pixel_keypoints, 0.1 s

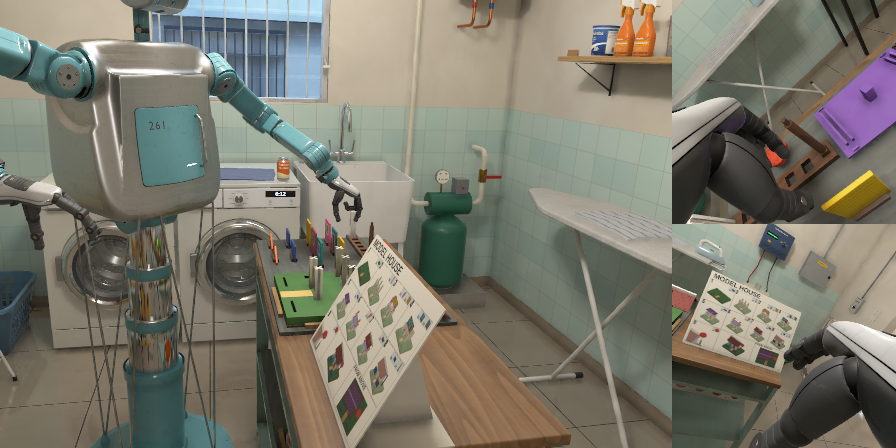R -478 23 1030, 30 84 46, 95 -21 -25, 96, tips 15 -12 123, 21 106 124, 4 106 125. L 36 -20 1865, -4 96 27, -98 2 -22, 26, tips 15 -18 124, 15 -75 126, 6 -43 74. Base. Camera 1450, 4 -96 -27

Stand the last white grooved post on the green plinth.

R195430500205528500259508500t500500500 L514430528503483527520483528t500500500i500499500m500500500 B500500500
